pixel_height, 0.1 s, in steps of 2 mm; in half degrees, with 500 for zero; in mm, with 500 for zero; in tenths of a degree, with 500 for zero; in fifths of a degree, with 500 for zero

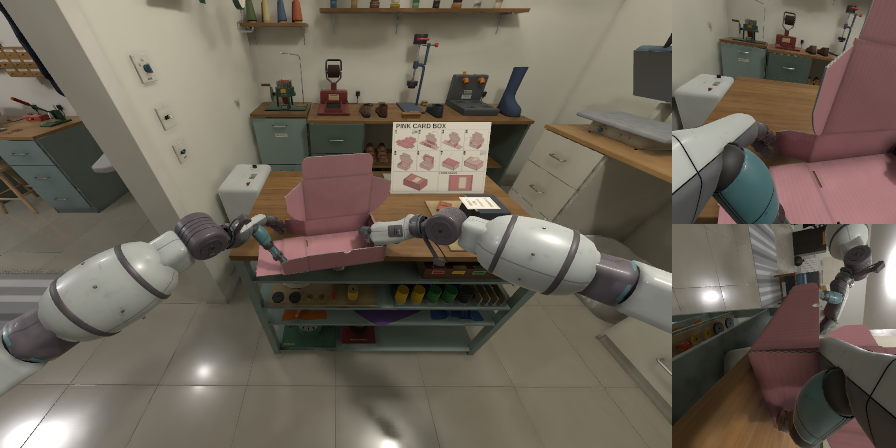R 133 515 565, -15 64 76, -99 -5 -15, 3, tips 18 50 150, 30 73 155, 6 75 152. L -168 505 508, 62 78 10, 18 -2 -98, 119, tips 21 16 151, 26 -144 146, 6 -134 153. Base. Head 0 40. Camera 1363, 0 64 77, 100 0 0

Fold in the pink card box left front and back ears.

R373235416505499500497t507526489i499476490m500494497 L284242429499504501486t500478505i503519507m500508501 B500500500
